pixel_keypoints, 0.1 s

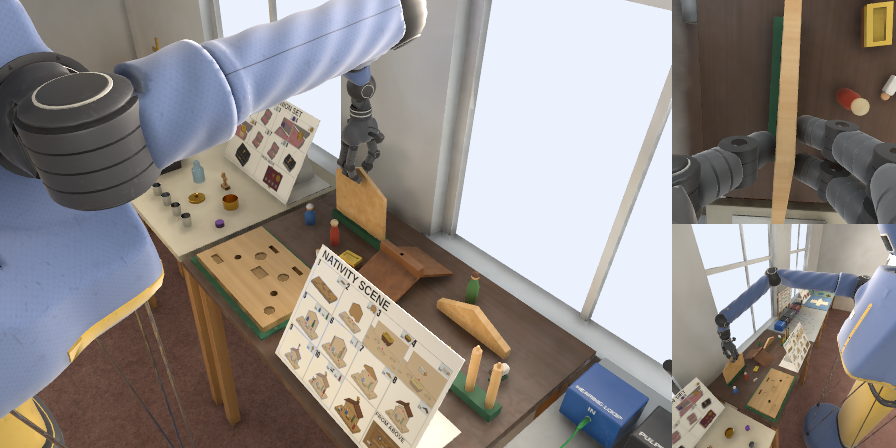R 68 -149 1599, 1 80 60, -78 38 -49, 10, tips 0 -17 177, 15 16 179, -15 16 179. Base. Camera 1048, -1 -80 -60

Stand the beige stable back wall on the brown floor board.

R523367500525421498520424501t500508496i500494497m500494497 B500500500
